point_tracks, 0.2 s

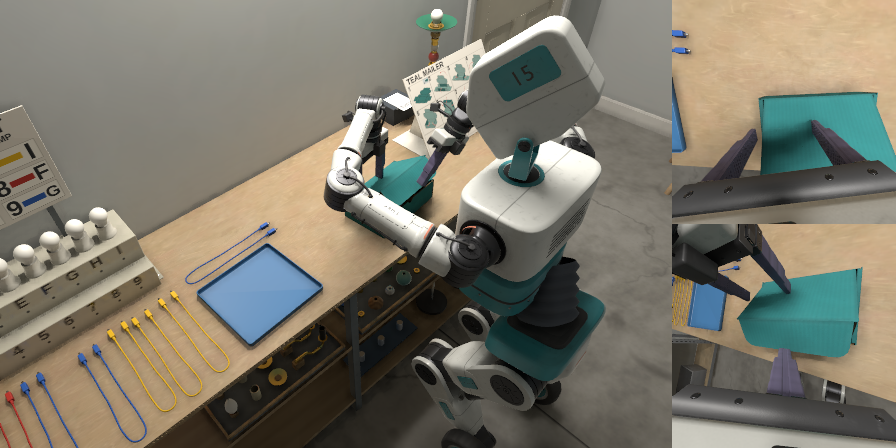R 252 -126 1475, -42 75 51, 66 -14 74, 0. L 99 -122 1527, 4 73 68, 60 -56 56, 100. Base. Camera 1858, -6 -72 -69
0: (443.6, 145.5, 1.414)
1: (419.9, 179.9, 1.468)
2: (423.5, 179.4, 1.483)
10: (368.3, 149.3, 1.445)
11: (379.2, 172.2, 1.561)
12: (356.5, 192.9, 1.493)
base: (0.000, 0.000, 0.000)

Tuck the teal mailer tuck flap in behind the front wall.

0: (443.9, 145.2, 1.414)
1: (419.9, 179.5, 1.468)
2: (423.6, 179.0, 1.483)
10: (368.3, 149.8, 1.446)
11: (378.9, 173.0, 1.561)
12: (356.2, 193.4, 1.493)
